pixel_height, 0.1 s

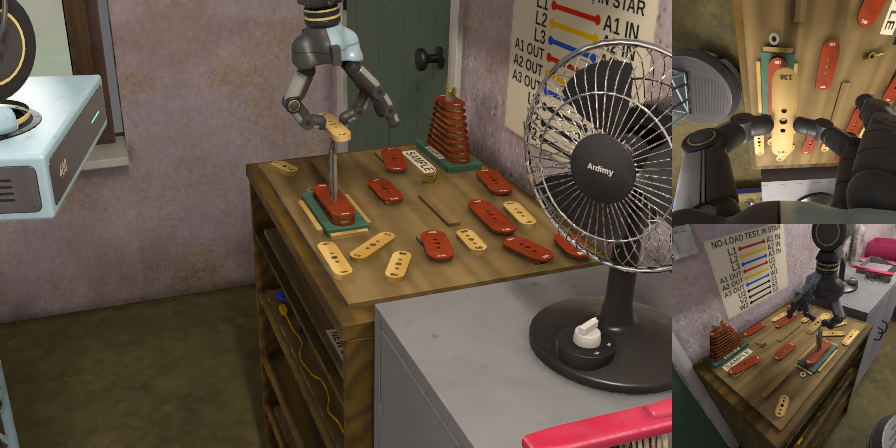R -11 459 1397, 8 100 4, 95 -9 30, 23, tips 0 -25 158, 30 100 173, 0 21 160, -30 100 174. Camera 642, -1 42 91, 100 1 0

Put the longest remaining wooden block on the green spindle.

R332129174499501500485t500502499i500500500m500496498r500500500
